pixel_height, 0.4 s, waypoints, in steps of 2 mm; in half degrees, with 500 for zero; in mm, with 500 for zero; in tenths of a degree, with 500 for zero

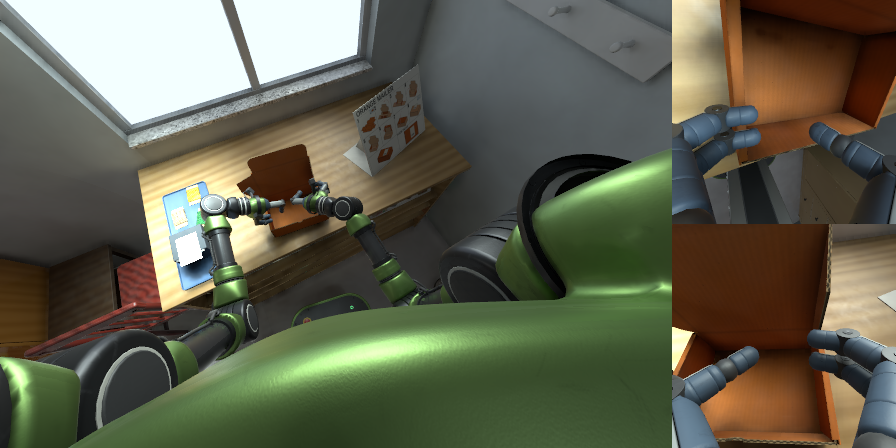R -110 714 469, -37 51 78, 91 1 42, 43, tips 0 -31 129, 12 28 131, -12 29 130. L -230 778 391, 37 91 20, 85 -42 32, 43, tips 0 31 130, 12 -31 131, -12 -28 131. Base. Camera 1647, 0 91 41, 100 0 0

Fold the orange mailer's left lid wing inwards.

R317190442492506496501t500500500i500502500m500500500 L277216427501500497509t500500500i500496501m500485505 B500500500
